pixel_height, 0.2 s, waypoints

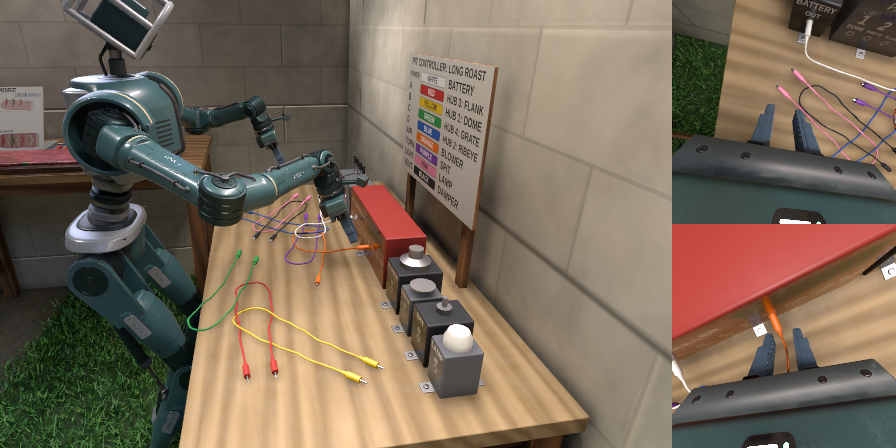R 48 497 1071, 41 91 -1, -3 1 -100, 26. L -187 443 1564, 40 91 6, 16 0 -99, 26. Base. Camera 579, 0 40 92, 100 -1 0

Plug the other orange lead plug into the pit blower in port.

R346236084499532501500 L281161136 B500500500
